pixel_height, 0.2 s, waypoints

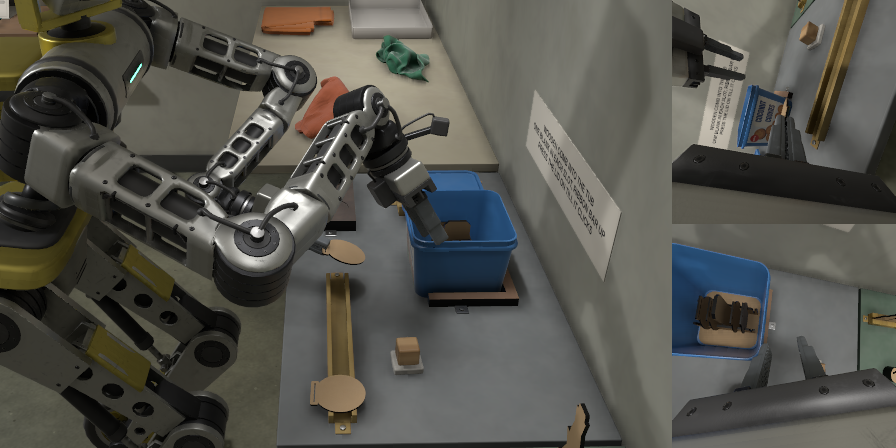R 141 560 880, 51 85 -10, 30 -29 -91, 37. L -23 635 954, 92 27 -28, -30 95 -6, 1. Base. Camera 716, 0 53 85, 100 0 0

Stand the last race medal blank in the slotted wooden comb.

R418243150490487490500 L329231102489487509499 B500500500
